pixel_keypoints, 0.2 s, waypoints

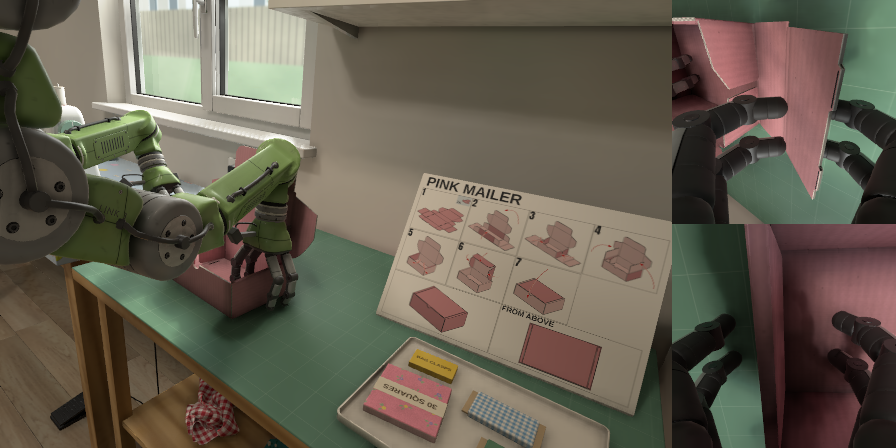R -147 134 765, -16 97 19, -78 -24 57, 79, tips 19 -48 146, 18 48 147, -18 48 146, -18 -48 147. L -375 12 915, 36 93 -4, -70 29 65, 21, tips 18 31 132, 18 -5 129, -18 -5 129, -18 31 130. Base. Camera 417, 9 -94 -33

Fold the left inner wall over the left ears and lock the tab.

R430522509441624498405599504t500500500i500501500m500516500r500500500 L324432497339506492343502505t500491497i500510493m500510493r500486495 B500500500
